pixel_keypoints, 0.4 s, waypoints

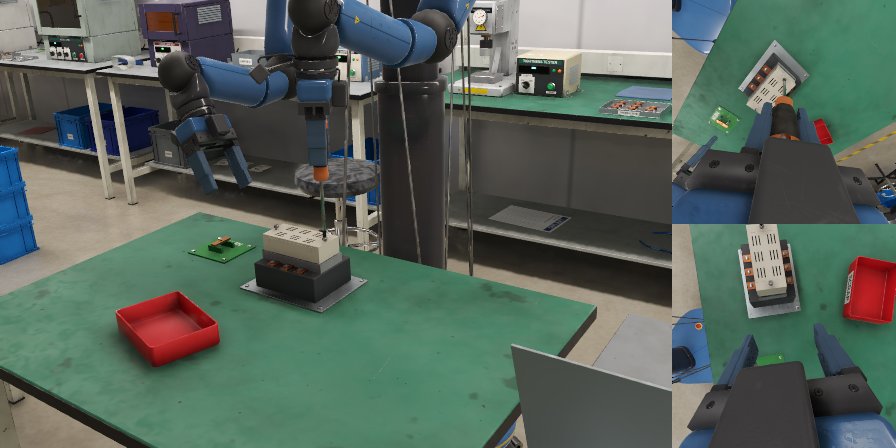R -195 -74 1306, 41 91 -10, -60 18 -78, 76. L -27 -111 1159, 3 93 36, -8 36 -93, 32. Base. Camera 560, -5 -93 -36

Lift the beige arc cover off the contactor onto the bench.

R365348500409432500371443500 L478276498482391511483386486 B500500500
